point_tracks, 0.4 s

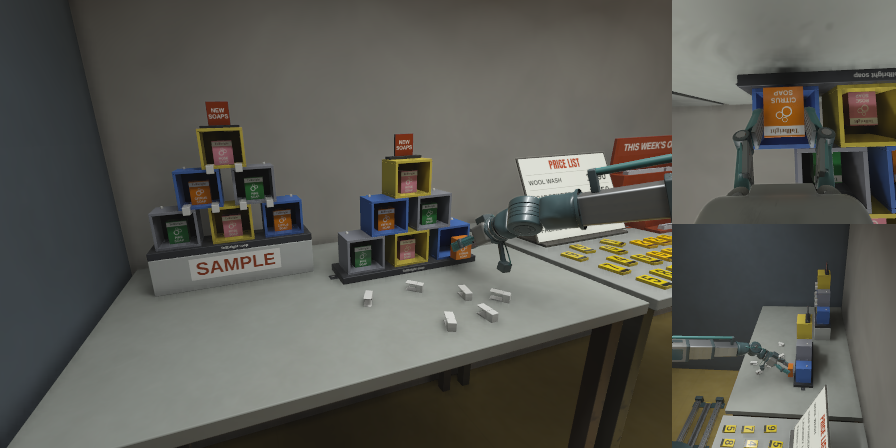R 373 61 920, -22 35 91, -95 12 -27, 50. Base. Camera 400, -4 -96 -27
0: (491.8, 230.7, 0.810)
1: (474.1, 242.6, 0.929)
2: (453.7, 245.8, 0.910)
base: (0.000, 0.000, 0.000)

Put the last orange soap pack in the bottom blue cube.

0: (488.8, 230.1, 0.816)
1: (471.1, 242.0, 0.935)
2: (451.8, 245.0, 0.916)
